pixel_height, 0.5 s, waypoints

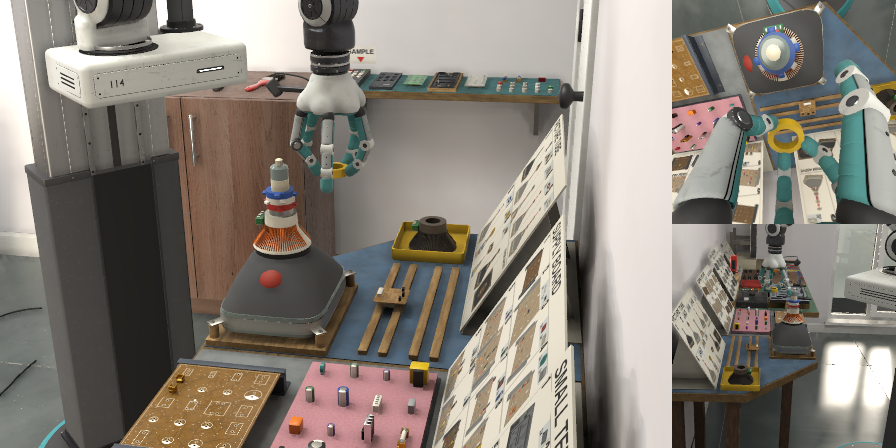R -15 434 1353, 0 100 0, 98 0 21, 38, tips 0 -25 146, 90 -29 145, 17 23 146, -16 22 146, -89 -29 145. Base. Camera 710, -1 37 93, 100 2 0

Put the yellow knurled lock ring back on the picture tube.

R289137317500458500486t500512494i500500500m492490495r508491495l500500499 B500500500
